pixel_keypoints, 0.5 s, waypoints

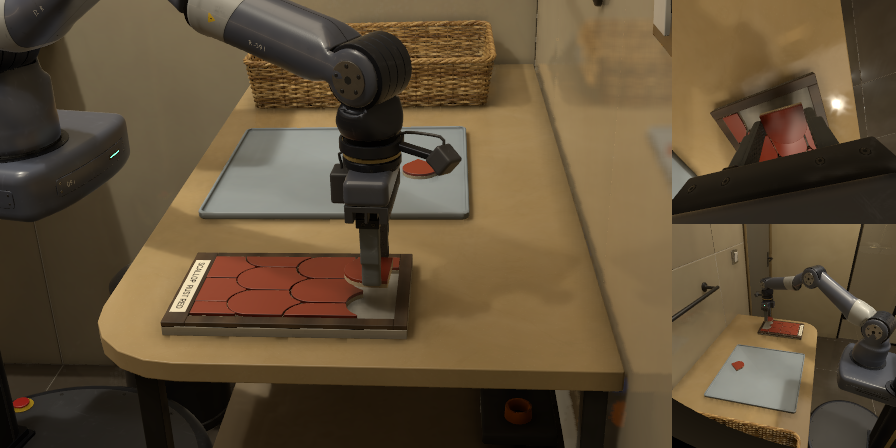R 45 42 1067, 5 90 44, -18 44 -88, 55. Base. Camera 1355, -5 -91 -42

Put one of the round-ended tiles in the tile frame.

R540439493545564489541606496
